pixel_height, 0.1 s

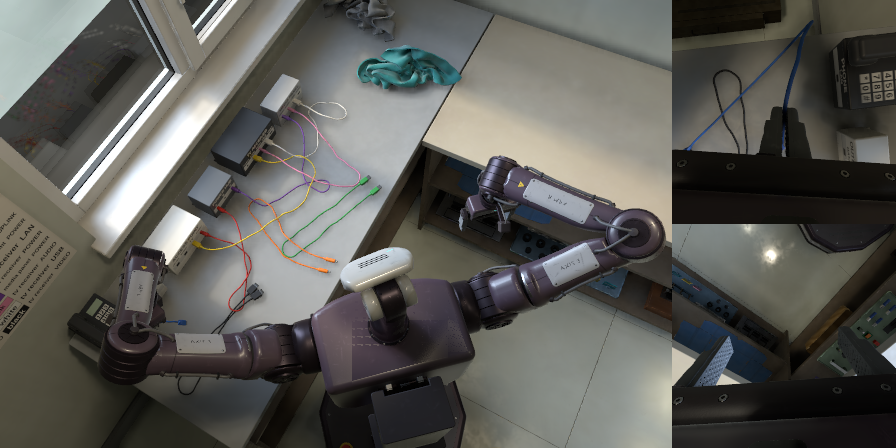R 279 1328 620, 0 100 0, -97 0 -23, 110. L -610 1374 365, -25 92 -29, -75 0 66, 3. Base. Camera 1561, -8 90 42, 100 8 0

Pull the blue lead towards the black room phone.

R484220233 L146328187500500500497 B500500500
